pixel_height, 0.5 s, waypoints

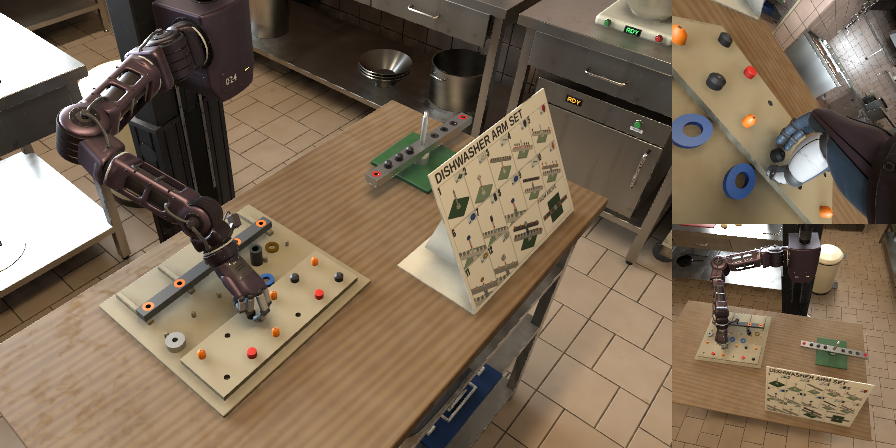R -148 878 709, -5 99 -13, 83 -3 -55, 29, tips 12 19 105, 20 60 105, 5 60 105, -8 34 55, -18 32 50. Base. Camera 913, 1 68 73, 100 -1 0

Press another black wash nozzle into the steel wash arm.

R250310035500500500486t500507500i500493500m501491500r500500500l500500499 B500500500
